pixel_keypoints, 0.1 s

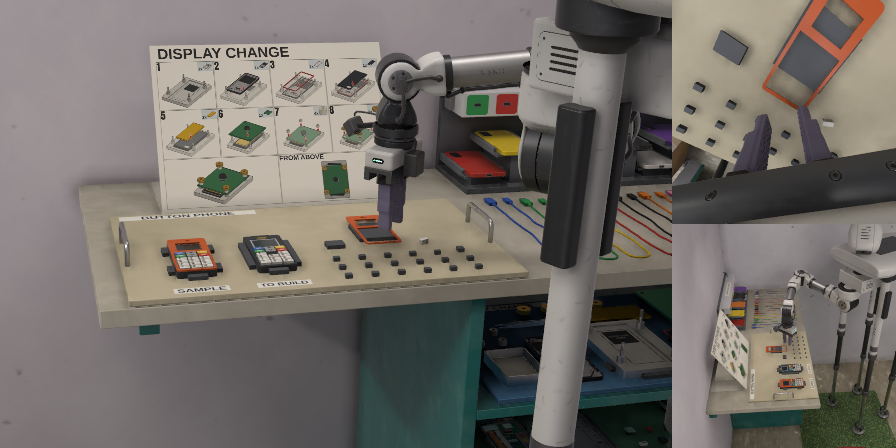R 86 -9 1754, -4 94 33, 48 -28 83, 29. Base. Camera 633, 3 -94 -33

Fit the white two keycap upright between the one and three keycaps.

R569381500553494505566484500 B500500500
